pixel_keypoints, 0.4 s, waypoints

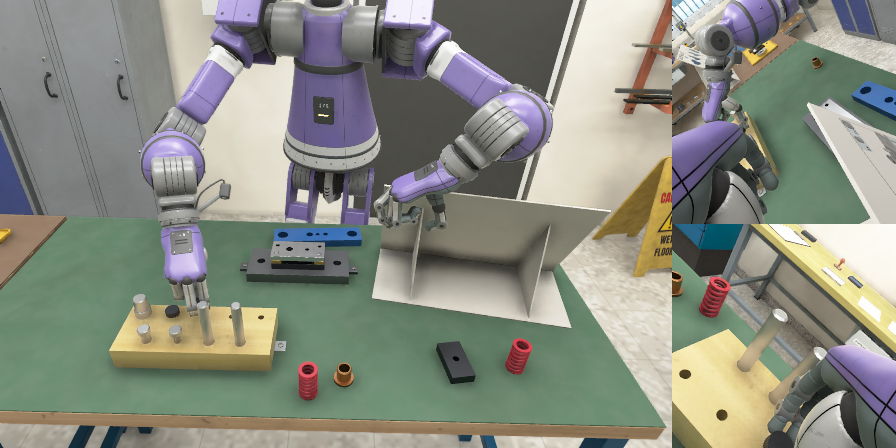R -240 136 793, -3 83 55, 25 54 -80, 18, tips 15 29 124, 23 62 125, 6 61 125, -10 41 57. L 127 9 787, -3 84 55, 100 8 -6, 35, tips 15 -13 110, 15 -81 111, 7 -44 75, -10 -41 66. Base. Camera 632, 3 -84 -55

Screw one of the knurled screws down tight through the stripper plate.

R364489487372570480374582496t501510497i499495498m500496498r500501499 L580413501585508501556504500t499500501i500500500m500500500r500500500 B500501500
